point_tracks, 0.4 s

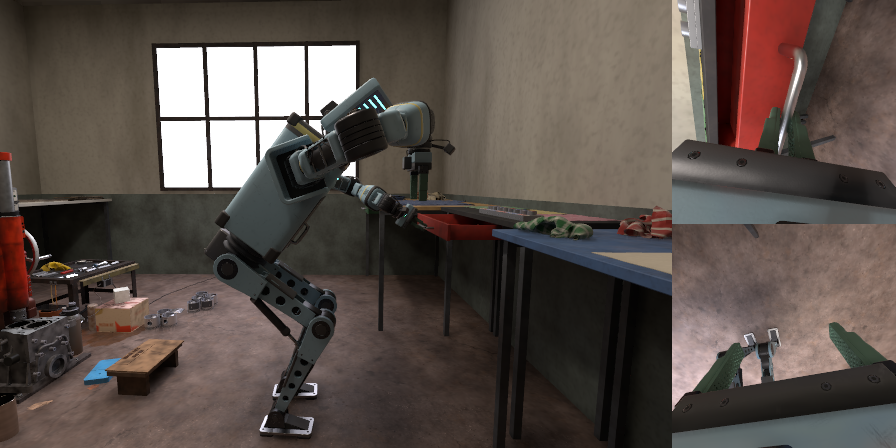R 239 -82 975, 0 99 11, -2 11 -99, 110. L 415 14 1586, 85 52 4, -52 85 10, 12. Base. Camera 921, 0 -99 -11
0: (418.1, 153.2, 0.961)
1: (412.4, 194.5, 1.039)
2: (422.3, 195.7, 0.910)
10: (401.1, 212.6, 1.581)
11: (420.6, 228.7, 1.588)
12: (424.2, 223.0, 1.585)
base: (0.000, 0.000, 0.000)

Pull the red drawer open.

0: (417.6, 153.1, 0.962)
1: (412.0, 194.4, 1.040)
2: (421.8, 195.6, 0.910)
10: (396.8, 212.4, 1.581)
11: (416.9, 227.6, 1.587)
12: (419.2, 224.1, 1.584)
